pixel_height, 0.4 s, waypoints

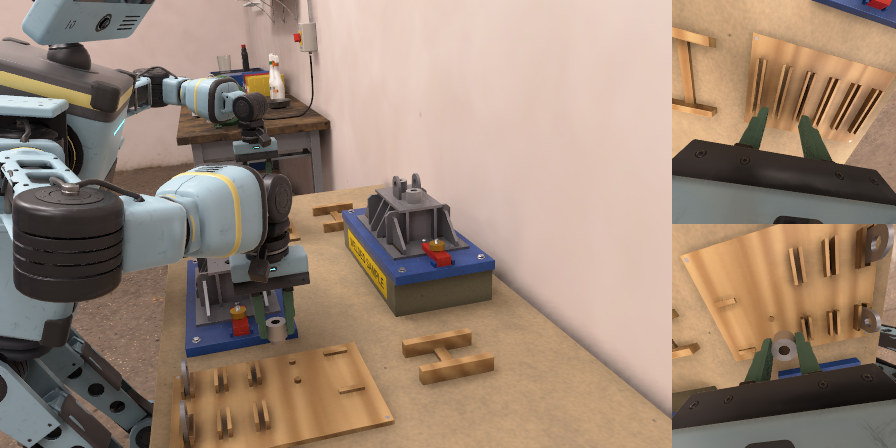R -123 439 785, 0 100 0, -97 0 -22, 31. L -235 406 1501, 0 100 -1, -97 0 -24, 43. Base. Camera 536, -2 33 94, 100 7 0

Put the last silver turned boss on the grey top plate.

R247272123500499500469 L259184130 B500500500
